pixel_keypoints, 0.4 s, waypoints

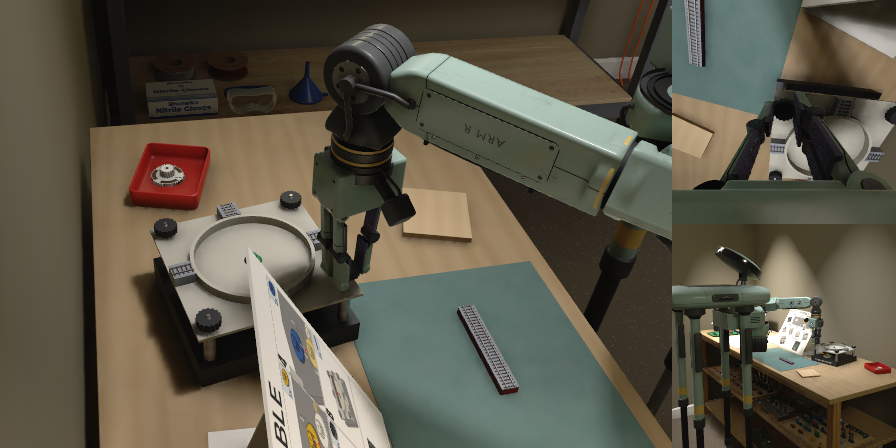R 15 44 872, -7 77 63, -85 28 -45, 24. Base. Camera 703, 7 -77 -63

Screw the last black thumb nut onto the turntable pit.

R520447512518567505503574518 B500500500
